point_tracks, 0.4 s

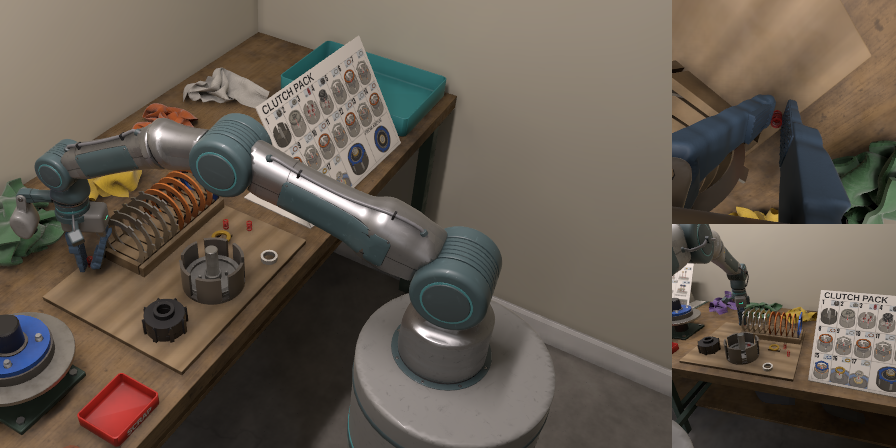R -514 80 1530, -5 76 65, -100 -4 -3, 12. Base. Camera 1108, 5 -76 -65
0: (74.7, 217.4, 1.452)
1: (93.0, 262.3, 1.530)
2: (77.2, 261.8, 1.529)
base: (0.000, 0.000, 0.000)

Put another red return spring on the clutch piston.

0: (71.0, 200.1, 1.424)
1: (89.1, 246.8, 1.502)
2: (74.5, 246.3, 1.501)
